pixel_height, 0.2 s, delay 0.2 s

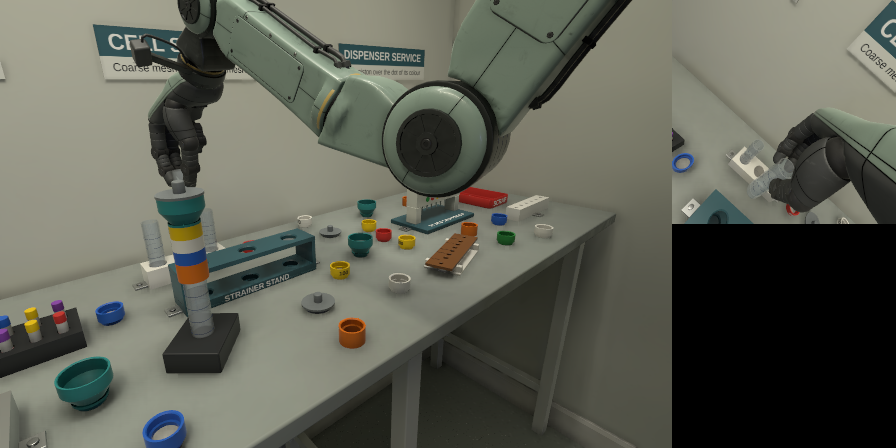R -256 119 604, -1 100 1, -74 -1 68, 20, tips 20 36 148, 31 76 150, 8 75 149, -14 51 68. Base. Camera 320, -1 33 94, 100 3 0

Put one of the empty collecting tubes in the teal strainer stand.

R187188192499508500485t502513496i499492497m500495498r500499500
